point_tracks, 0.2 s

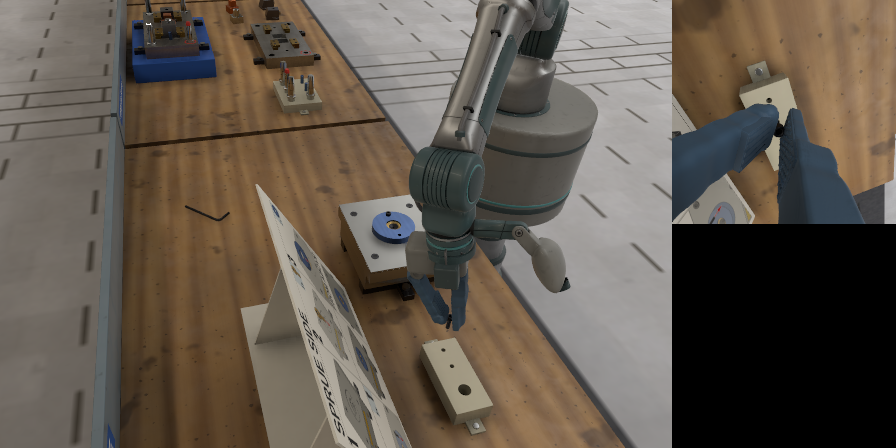R 179 143 831, 16 81 57, 94 6 -34, 7. Base. Camera 1584, 4 -77 -63
0: (449.4, 256.1, 0.763)
1: (443.3, 315.8, 0.836)
2: (461.3, 317.9, 0.827)
base: (0.000, 0.000, 0.000)

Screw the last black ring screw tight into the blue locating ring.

0: (439.8, 218.0, 0.776)
1: (437.3, 280.8, 0.847)
2: (450.0, 282.8, 0.839)
